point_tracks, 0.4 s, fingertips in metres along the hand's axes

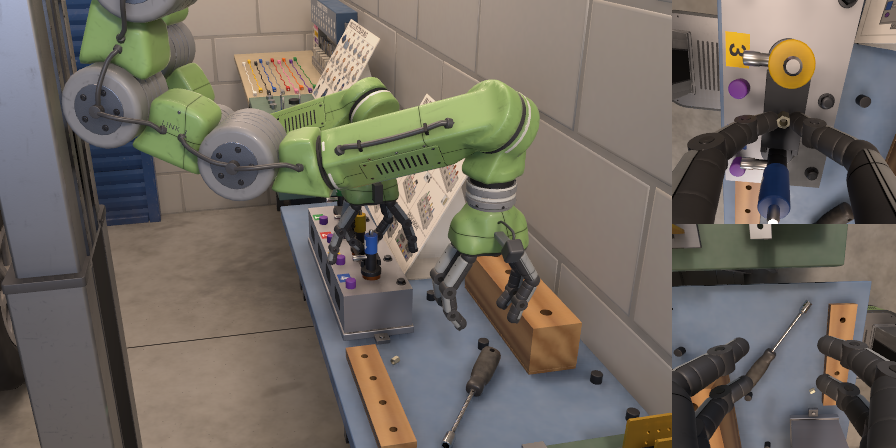R 189 110 935, 2 91 41, -98 9 -16, 55, tips 18 -36 146, 18 35 146, -18 36 146, -18 -36 146. L 59 41 1269, 2 91 41, 96 -13 24, 6, tips 19 10 148, 18 -12 148, -18 -74 147, -18 74 147. Base. Camera 682, -2 -91 -41
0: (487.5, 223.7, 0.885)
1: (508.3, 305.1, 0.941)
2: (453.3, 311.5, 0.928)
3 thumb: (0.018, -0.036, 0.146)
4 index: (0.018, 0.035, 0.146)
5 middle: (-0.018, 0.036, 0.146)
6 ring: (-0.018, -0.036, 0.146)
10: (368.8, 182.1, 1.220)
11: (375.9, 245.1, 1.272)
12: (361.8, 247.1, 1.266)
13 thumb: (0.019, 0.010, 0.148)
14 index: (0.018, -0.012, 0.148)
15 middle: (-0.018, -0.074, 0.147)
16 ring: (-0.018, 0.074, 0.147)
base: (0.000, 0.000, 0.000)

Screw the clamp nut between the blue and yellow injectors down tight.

0: (487.8, 223.7, 0.886)
1: (508.7, 305.2, 0.941)
2: (453.5, 311.6, 0.929)
4 index: (0.018, 0.036, 0.146)
10: (359.8, 183.6, 1.224)
11: (364.9, 248.7, 1.268)
12: (355.2, 246.1, 1.278)
13 thumb: (0.017, 0.002, 0.141)
14 index: (0.018, 0.002, 0.142)
15 middle: (-0.018, -0.073, 0.147)
16 ring: (-0.018, 0.073, 0.147)
